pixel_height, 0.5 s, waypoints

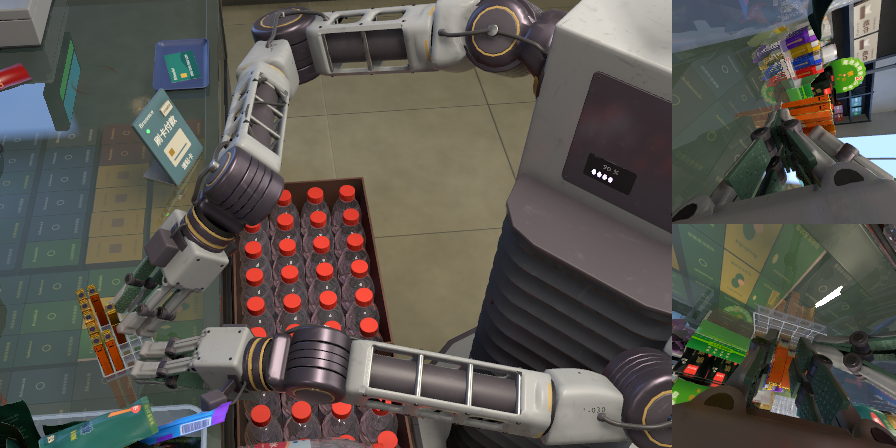R -251 819 566, -63 71 -30, 44 1 -90, 26. L -229 847 509, -93 31 19, -30 -95 5, 0. Camera 875, 1 75 66, 100 -1 0

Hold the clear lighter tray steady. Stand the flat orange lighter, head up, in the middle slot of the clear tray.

R156271105500500500517 L152360034500500499501
